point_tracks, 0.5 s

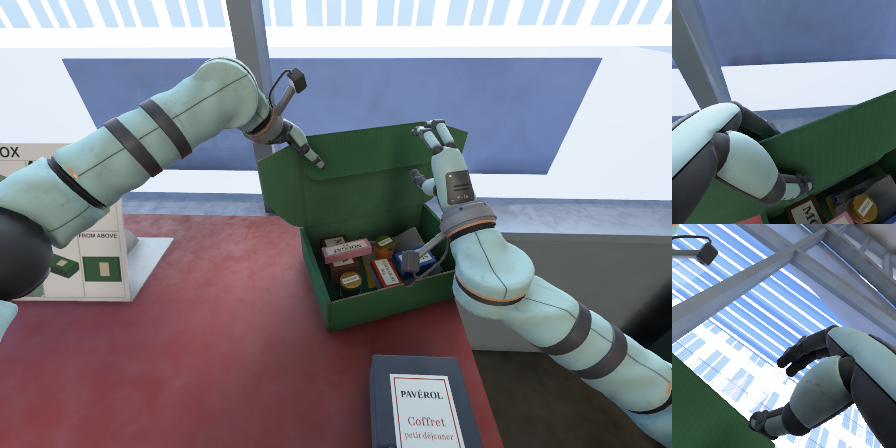R 122 -104 444, -23 -48 84, -4 -86 -50, 50, tips 13 8 104, 18 71 106, 4 71 105. L -34 -114 543, 67 59 45, 22 42 -88, 19, tips 14 -19 105, 17 -50 105, 3 -51 106. Base. Head 2 24. Camera 1281, -1 -79 -62
0: (465.9, 183.0, 0.343)
1: (415.0, 175.4, 0.462)
2: (419.7, 129.0, 0.427)
3: (0.013, 0.008, 0.104)
4: (0.018, 0.071, 0.106)
5: (0.004, 0.071, 0.105)
10: (265.3, 110.4, 0.489)
11: (318.3, 163.2, 0.526)
12: (314.8, 158.1, 0.560)
13: (0.014, -0.019, 0.105)
14: (0.017, -0.050, 0.105)
15: (0.003, -0.051, 0.106)
base: (0.000, 0.000, 0.000)
head: (0.034, 0.418)

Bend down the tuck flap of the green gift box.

0: (465.8, 183.0, 0.343)
1: (414.9, 175.5, 0.462)
2: (419.7, 129.0, 0.427)
5: (0.004, 0.072, 0.105)
10: (264.9, 107.4, 0.477)
11: (320.2, 161.2, 0.513)
12: (314.7, 155.3, 0.554)
13: (0.015, -0.014, 0.104)
14: (0.018, -0.057, 0.105)
15: (0.003, -0.059, 0.105)
head: (0.036, 0.419)
